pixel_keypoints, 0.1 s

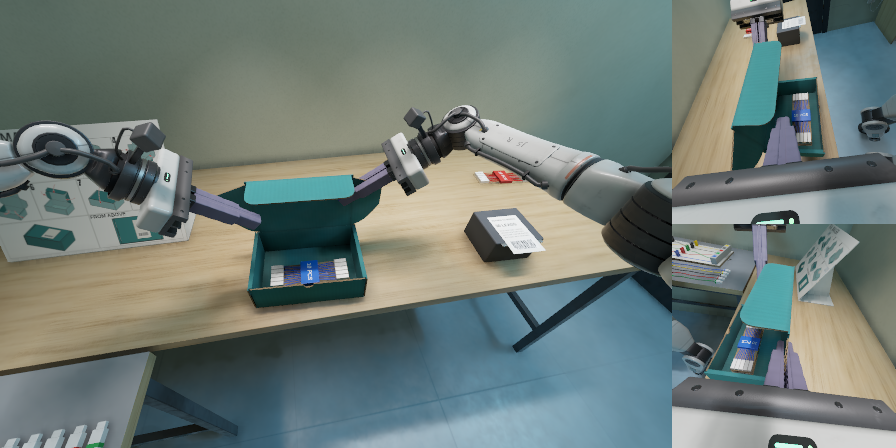R 19 -57 572, -82 45 36, -12 -73 67, 2. L -155 -6 486, 66 30 69, 27 76 -59, 0. Base. Head 1 46. Camera 1316, 0 -70 -72

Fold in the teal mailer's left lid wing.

R557416501508463505507456497 L316466521389510514388494520 B500500500 E501500
